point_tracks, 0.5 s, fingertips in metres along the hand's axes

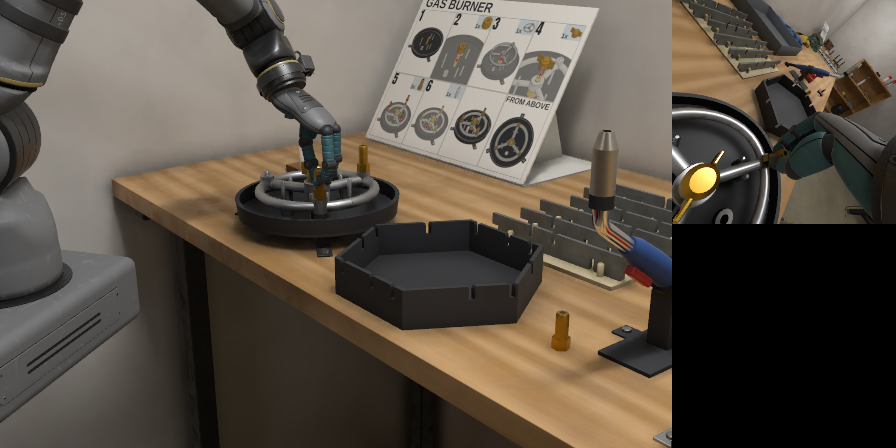R -22 -63 1136, 2 94 34, 67 24 -71, 4, tips 14 31 104, 18 49 105, 3 47 105. Base. Camera 1255, -2 -94 -33
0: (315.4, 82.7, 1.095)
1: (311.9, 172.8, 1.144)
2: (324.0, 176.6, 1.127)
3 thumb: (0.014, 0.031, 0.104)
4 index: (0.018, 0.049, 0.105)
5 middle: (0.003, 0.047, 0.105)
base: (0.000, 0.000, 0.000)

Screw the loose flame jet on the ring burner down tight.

0: (315.0, 82.3, 1.096)
1: (313.0, 172.0, 1.147)
2: (322.6, 177.4, 1.122)
3 thumb: (0.014, 0.029, 0.104)
4 index: (0.018, 0.052, 0.106)
5 middle: (0.003, 0.051, 0.105)
